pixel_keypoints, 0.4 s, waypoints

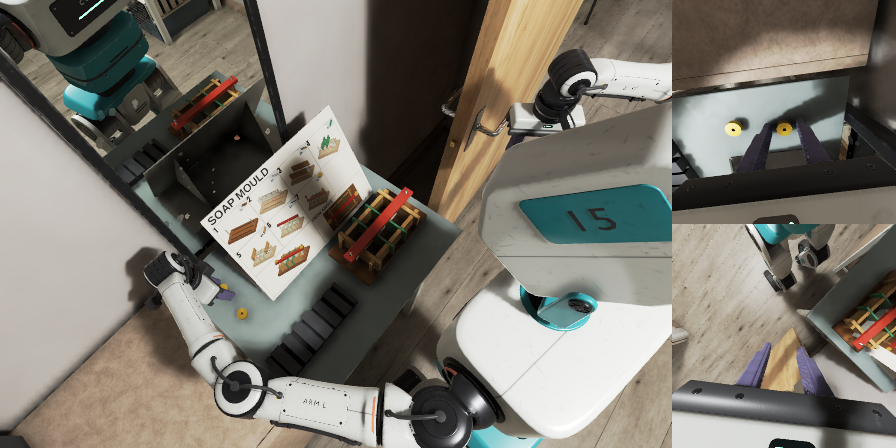R 418 -139 915, 6 46 89, -99 -7 10, 48. L -297 171 1048, 18 30 94, -77 -54 32, 46. Base. Camera 1856, -5 -46 -89

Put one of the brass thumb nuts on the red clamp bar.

R701355500 L363584501381590497391602505 B500500500
